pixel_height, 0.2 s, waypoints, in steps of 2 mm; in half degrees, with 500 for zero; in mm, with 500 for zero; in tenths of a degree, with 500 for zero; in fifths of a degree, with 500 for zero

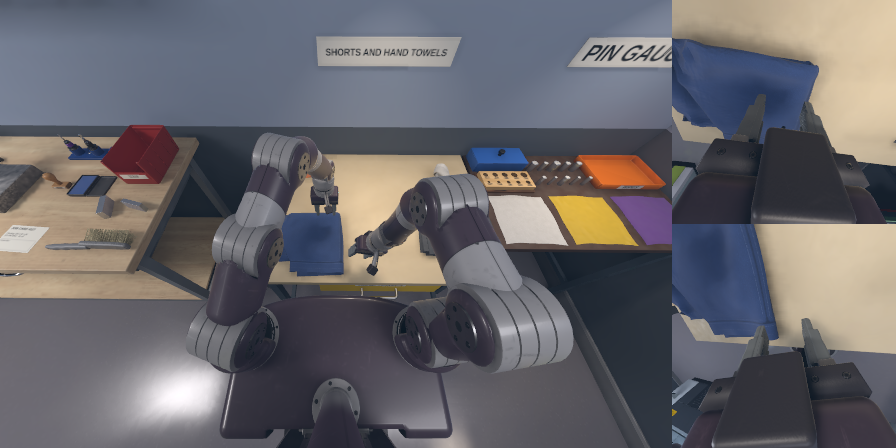R 80 738 334, -33 93 15, 94 33 1, 49. L -39 713 503, 1 100 1, 100 -1 1, 51. Base. Head 0 58. Camera 1625, 0 85 53, 100 0 0

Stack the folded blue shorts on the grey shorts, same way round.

R346260427503501506500 L341215436498501501500 B500500500
